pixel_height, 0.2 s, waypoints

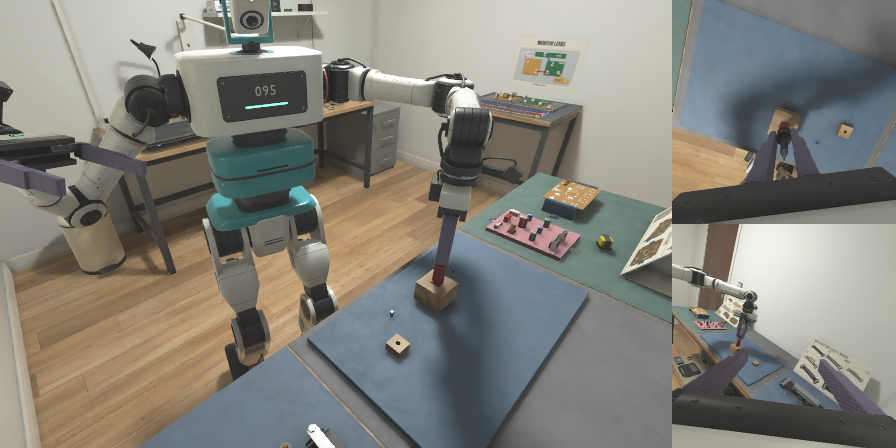R -344 205 465, 95 15 -28, -24 -22 -94, 128. L 215 425 560, 0 100 0, -35 0 -94, 25. Base. Camera 560, 0 53 85, 100 1 0

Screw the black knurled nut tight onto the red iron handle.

R101174355 L442254133500549500475 B500500500
